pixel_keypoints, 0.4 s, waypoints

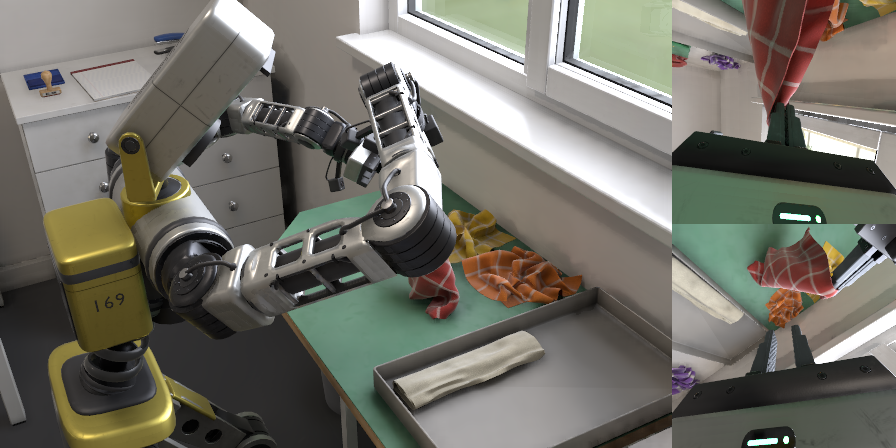R 151 -74 1269, 40 56 73, -20 -72 66, 22. L 145 -78 1408, 88 45 -12, 40 -60 69, 2. Base. Camera 875, -5 -86 -50

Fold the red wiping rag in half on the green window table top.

R561391494594464500583437498 L522359494579412496575420499 B500500500
